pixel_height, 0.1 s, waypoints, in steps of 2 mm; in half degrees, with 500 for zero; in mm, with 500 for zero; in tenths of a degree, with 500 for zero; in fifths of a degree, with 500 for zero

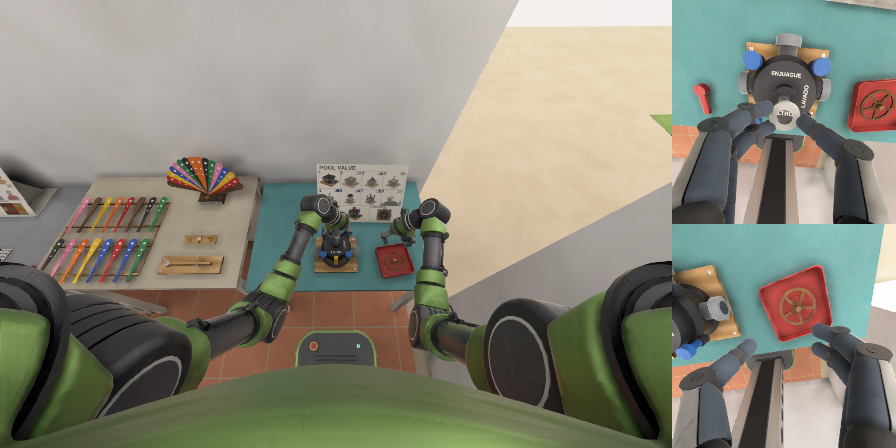R 240 836 397, 0 100 0, 100 0 -8, 60, tips 0 -39 145, 12 38 147, -12 38 147. L 1 824 420, -2 100 5, 100 2 0, 22, tips 0 22 144, 12 -20 146, -12 -16 146. Base. Head 0 60. Camera 1819, 0 87 50, 100 0 0

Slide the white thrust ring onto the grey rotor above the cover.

R395241491500501500501t500501500i500501500m500501500 L335238481497499499486t500486495i500514495m500510497 B500500500 E499500
